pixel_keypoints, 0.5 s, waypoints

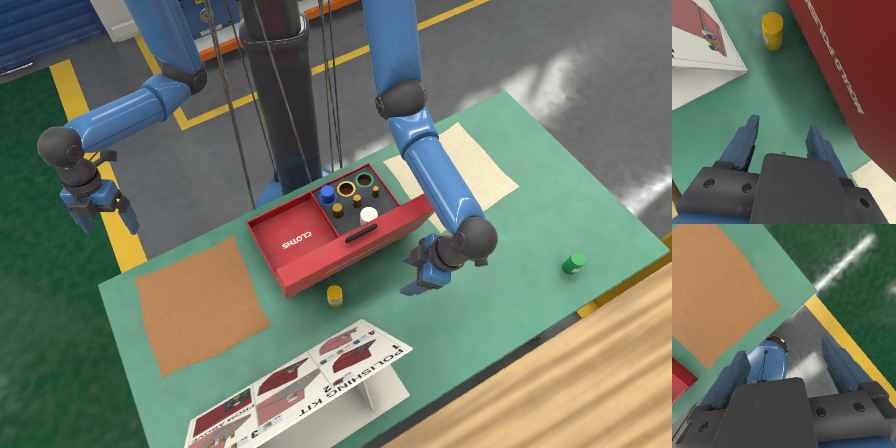R -496 4 1004, 2 65 76, -100 -3 6, 94. L 158 111 983, -38 39 84, 14 -87 46, 62. Base. Camera 1843, -4 -48 -88

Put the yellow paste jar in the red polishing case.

R252444500 L522593477511577485488622493 B500500500
